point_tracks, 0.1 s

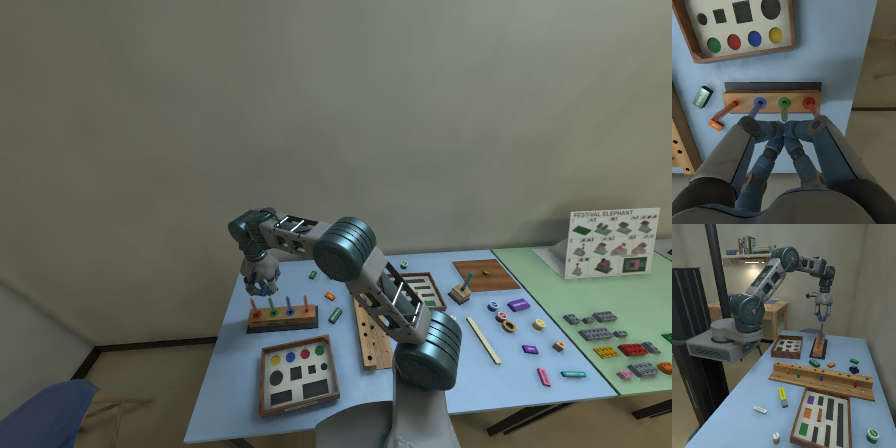R -226 214 735, 0 79 61, -76 -40 51, 2, tips 0 -10 157, 11 0 157, 0 11 158, -10 0 158. Base. Camera 1570, 0 -79 -61
0: (258.4, 263.5, 0.661)
1: (268.0, 290.2, 0.729)
2: (264.0, 286.6, 0.740)
3: (0.000, -0.010, 0.157)
4: (0.011, 0.000, 0.157)
5: (0.000, 0.011, 0.158)
6: (-0.010, 0.000, 0.158)
base: (0.000, 0.000, 0.000)

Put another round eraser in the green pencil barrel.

0: (259.2, 266.9, 0.672)
1: (268.5, 292.8, 0.740)
2: (264.9, 289.5, 0.751)
3: (0.000, -0.005, 0.155)
4: (0.004, 0.000, 0.153)
5: (0.000, 0.000, 0.153)
6: (-0.002, 0.000, 0.153)
